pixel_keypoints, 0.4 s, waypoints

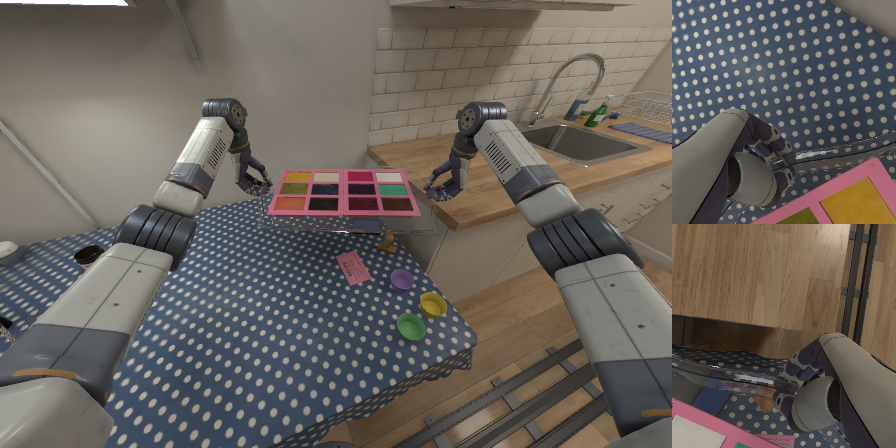R 277 -108 680, -66 43 62, 74 52 43, 0, tips 15 45 120, 19 60 124, 4 58 124, -13 58 122, -29 65 109. L -210 -124 701, 67 49 56, 74 -48 -47, 0, tips 16 -44 121, 23 -59 125, 5 -57 124, -13 -58 122, -27 -65 110. Base. Head 3 41. Camera 608, 0 -75 -66

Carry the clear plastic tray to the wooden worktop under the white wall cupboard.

R631409493589441494593447494t502524487i501478491m500493496r501492497l501496499 L396400492434435494430441494t504471483i497523490m500511495r501506497l501504499 B543403525 E499500
